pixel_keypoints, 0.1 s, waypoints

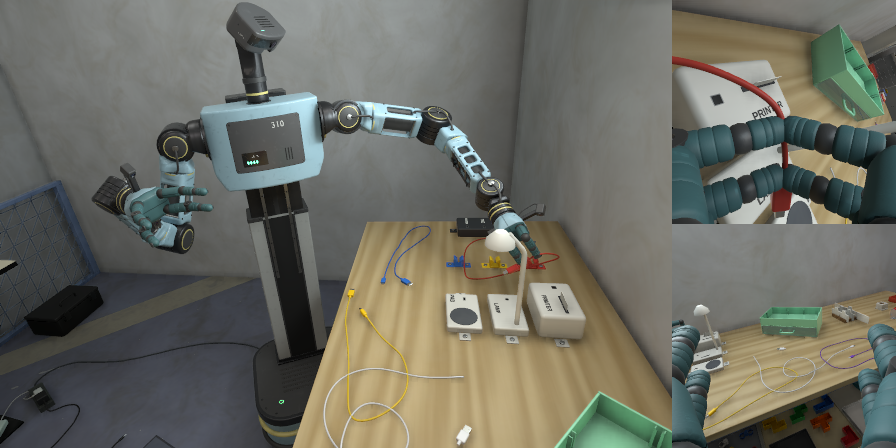R -303 -16 748, 84 21 -50, -53 51 -68, 112, tips 19 -66 131, 19 66 131, -19 66 131, -19 -66 131. L 436 90 865, 19 76 -63, -59 -42 -68, 0, tips 19 5 108, 19 -5 107, -19 -6 109, -19 5 108. Base. Camera 617, -11 -90 -43

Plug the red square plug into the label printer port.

R305469499368462500313514500 L669499473708552473711553474t500490492i500515487m500516485r500484486 B500500499
